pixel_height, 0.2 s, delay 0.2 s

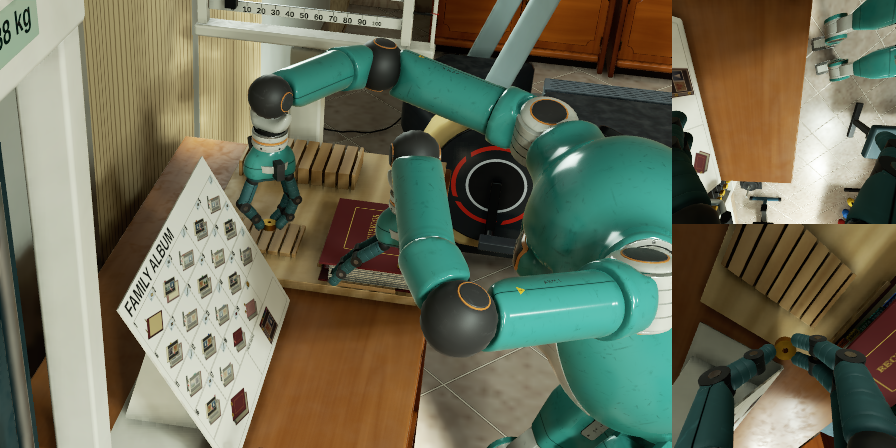R -66 995 1601, 1 100 0, 89 -1 46, 16, tips 0 -17 144, 12 16 146, -12 15 146. L 145 955 1347, -1 100 1, 99 1 -17, 126, tips 0 100 127, 12 -101 130, -12 -100 130. Base. Camera 1104, 3 53 85, 100 -5 0

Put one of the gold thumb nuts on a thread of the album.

R313228108500467500485t500509497i500492497m500494498 L399290149500500500500i500500500m500500500
